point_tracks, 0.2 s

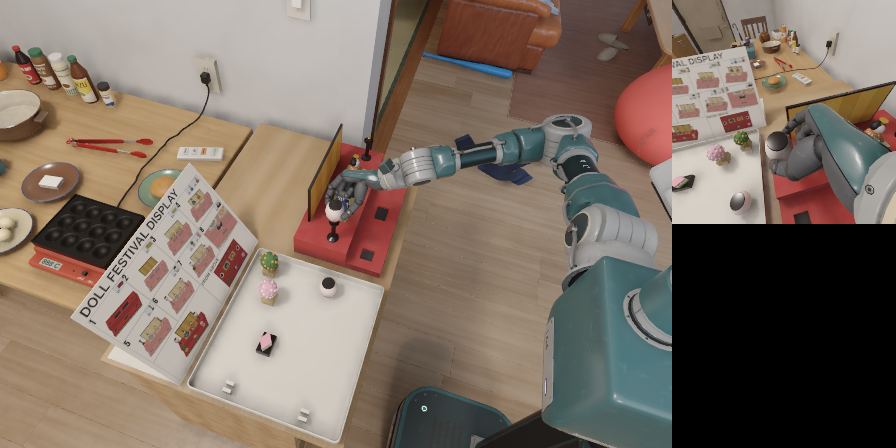R 2 -41 1026, -54 78 32, -66 -63 41, 28, tips 15 17 124, 16 74 125, 6 45 63, -10 42 56, -22 42 51. Base. Camera 1004, 5 -59 -81
0: (363.2, 166.3, 0.987)
1: (342.1, 212.4, 1.016)
2: (329.3, 200.5, 1.036)
3: (0.015, 0.017, 0.124)
4: (0.016, 0.074, 0.125)
5: (0.006, 0.045, 0.063)
6: (-0.010, 0.042, 0.056)
7: (-0.022, 0.042, 0.051)
base: (0.000, 0.000, 0.000)

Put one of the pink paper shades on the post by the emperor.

0: (362.9, 166.3, 0.991)
1: (340.0, 210.4, 1.022)
2: (331.4, 202.5, 1.036)
3: (0.015, 0.027, 0.123)
4: (0.016, 0.065, 0.124)
5: (0.006, 0.045, 0.062)
6: (-0.010, 0.042, 0.057)
7: (-0.021, 0.042, 0.051)
